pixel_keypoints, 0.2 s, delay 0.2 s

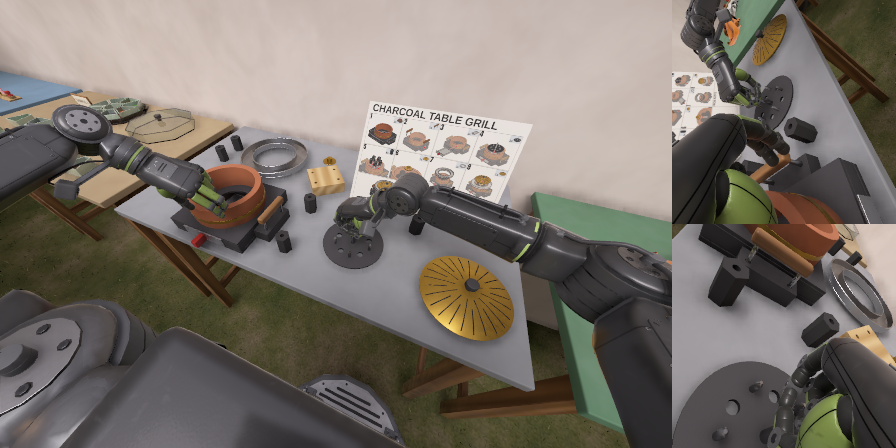R 34 25 604, -5 64 76, -78 -51 37, 0, tips 18 40 104, 20 51 106, 7 46 60, -10 44 55, -22 42 50. L -304 -37 521, 12 47 88, -97 -15 21, 70, tips 15 -4 125, 23 -91 126, 6 -86 125, -10 -40 66, -22 -39 59. Base. Head 23 48. Camera 515, 0 -67 -75

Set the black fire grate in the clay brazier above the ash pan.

R517465500515515500509510500t500499501i500501501m500499506r500498504l501499503 L329424500t500515498i494485498m499542453r500500500l500500500 B500500500 E499500
